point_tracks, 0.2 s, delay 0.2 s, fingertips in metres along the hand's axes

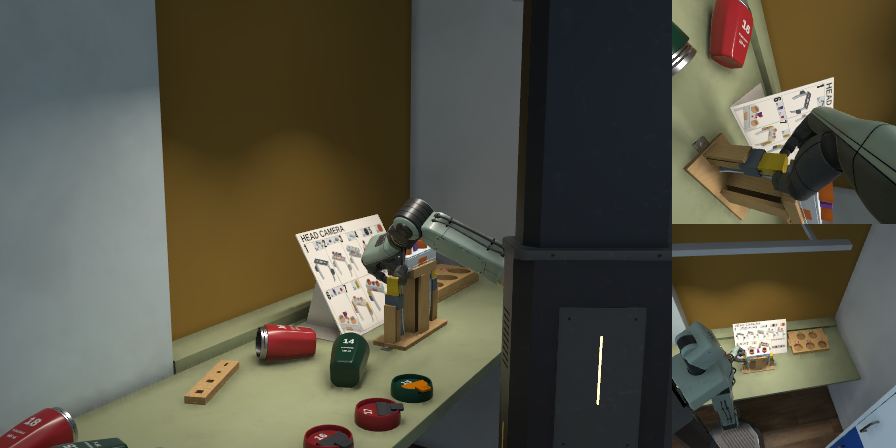R 138 134 1579, 37 62 69, -83 -11 54, 12, tips 17 34 148, 21 76 150, 9 54 76, -14 51 68. Base. Camera 1327, -1 -99 -16
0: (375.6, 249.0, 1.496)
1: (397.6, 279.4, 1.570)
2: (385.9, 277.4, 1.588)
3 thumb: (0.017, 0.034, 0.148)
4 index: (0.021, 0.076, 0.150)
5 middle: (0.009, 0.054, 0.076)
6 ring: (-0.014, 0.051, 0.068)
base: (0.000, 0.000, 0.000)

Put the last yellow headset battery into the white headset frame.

0: (376.1, 254.3, 1.498)
1: (396.0, 284.3, 1.575)
2: (388.7, 283.1, 1.586)
3 thumb: (0.024, 0.073, 0.132)
4 index: (0.029, 0.036, 0.131)
5 middle: (0.009, 0.053, 0.076)
